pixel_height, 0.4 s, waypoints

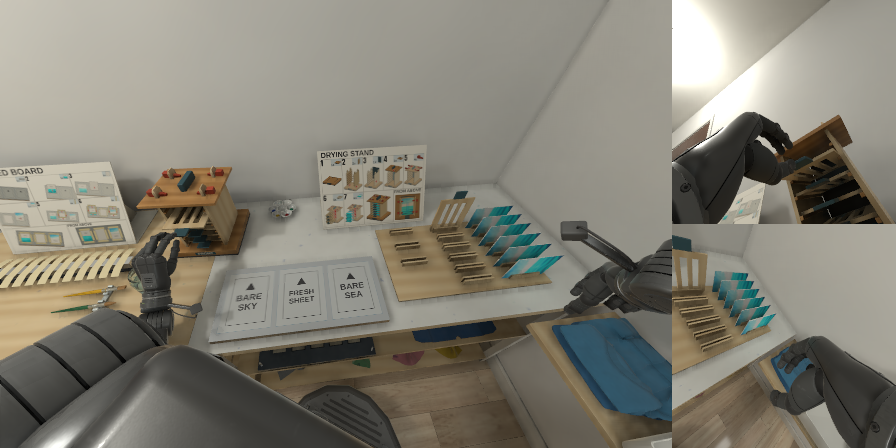R 454 402 190, 0 100 0, 84 0 55, 34, tips 15 22 125, 23 71 125, 6 71 126, -10 40 66, -21 39 60. L -462 487 409, -7 0 100, 3 100 0, 14, tips 15 -32 125, 24 -62 126, 6 -61 125, -10 -40 66, -22 -39 59. Base. Head 23 46. Camera 667, 0 72 70, 100 0 0

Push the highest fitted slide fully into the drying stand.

R576300265500500500501t500500500i500501500m500500500r500500500l499501499 L171238186501501499499t500500500i500500500m500500500r500500500l500501499 B501500499
